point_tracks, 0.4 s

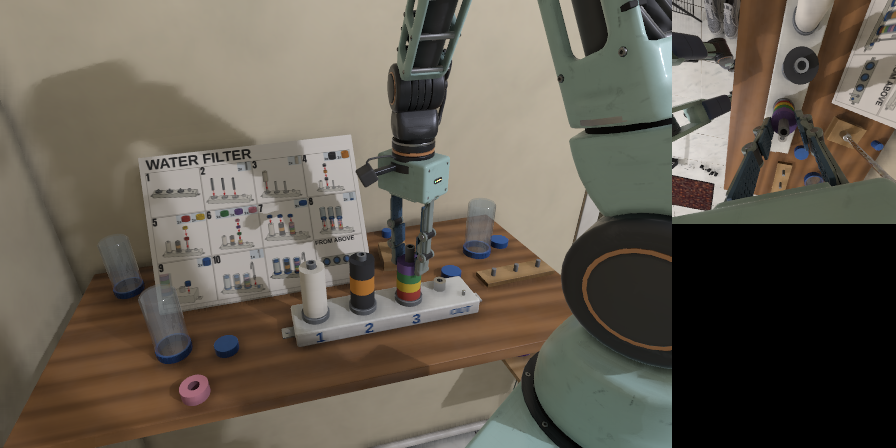R 126 56 712, 6 88 47, -65 -32 69, 38. Base. Camera 1367, -5 -88 -47
0: (410.8, 191.0, 0.656)
1: (422.4, 262.0, 0.692)
2: (396.0, 249.3, 0.732)
base: (0.000, 0.000, 0.000)

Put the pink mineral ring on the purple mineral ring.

0: (410.8, 191.6, 0.657)
1: (428.2, 265.4, 0.685)
2: (390.9, 247.3, 0.741)
